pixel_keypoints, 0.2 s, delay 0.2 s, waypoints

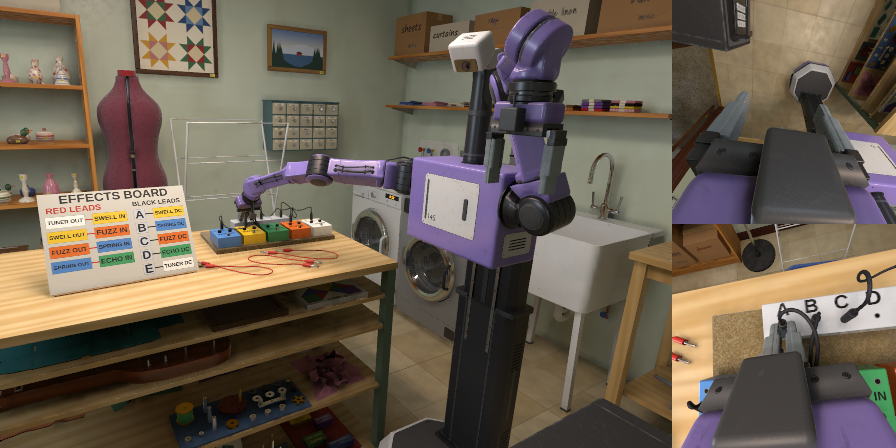R -390 -32 1853, -39 54 74, 85 -11 52, 11. L 295 -70 720, -4 96 26, -51 -24 82, 94. Base. Camera 1413, 3 -96 -26

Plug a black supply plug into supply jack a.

R412461500404488502408486498 L688319504649425503708441503 B499500500
